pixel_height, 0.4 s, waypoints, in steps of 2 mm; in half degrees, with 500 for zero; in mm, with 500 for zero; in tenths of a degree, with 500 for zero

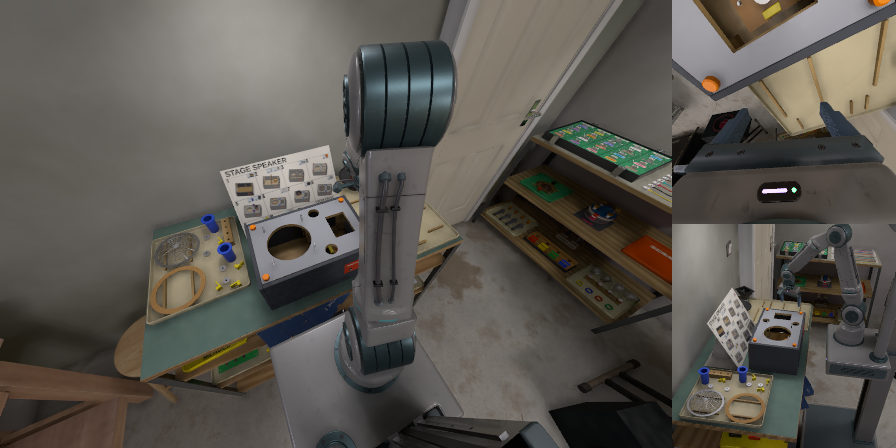R 132 548 509, 33 94 5, -6 -3 100, 102. Base. Camera 1598, 0 77 64, 100 0 0

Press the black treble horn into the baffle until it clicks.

R381184516507452491500 B500500500
